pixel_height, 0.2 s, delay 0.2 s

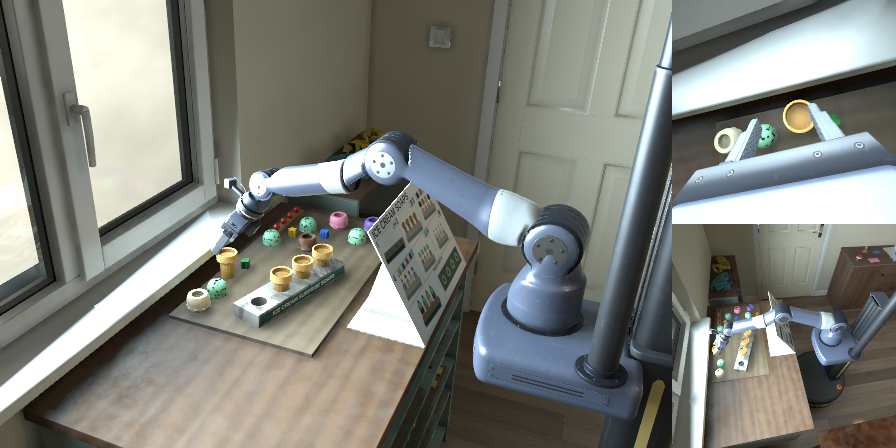R -270 777 1470, -54 82 19, 34 1 94, 69. Base. Camera 900, 1 44 90, 100 -2 0

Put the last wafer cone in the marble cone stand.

R224240117501506500500 B500500500
